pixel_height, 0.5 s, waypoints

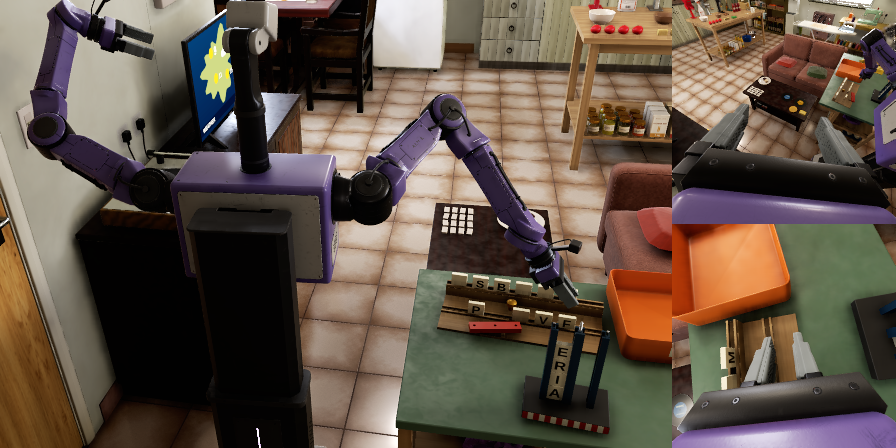R 539 1005 1288, 58 79 -18, -29 0 -96, 27. L -518 496 1768, 86 43 26, 23 13 -96, 94. Base. Camera 1148, -2 52 86, 100 3 0

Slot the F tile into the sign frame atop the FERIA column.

R567307074500500497500 L147045652500500500500 B500500500
